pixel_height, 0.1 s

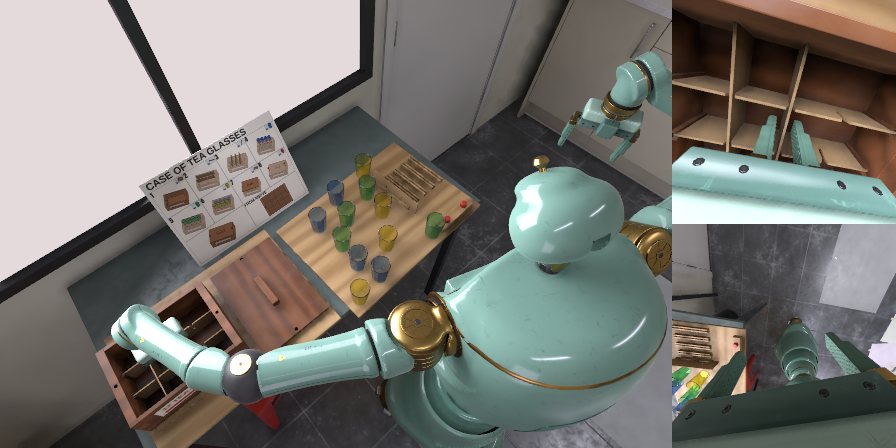R 584 749 659, -1 100 1, 89 1 -46, 110. L -457 998 242, -1 100 0, 77 1 64, 22. Base. Camera 1066, -4 85 52, 100 5 0

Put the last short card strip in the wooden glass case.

R587147317 L172349087 B500500500
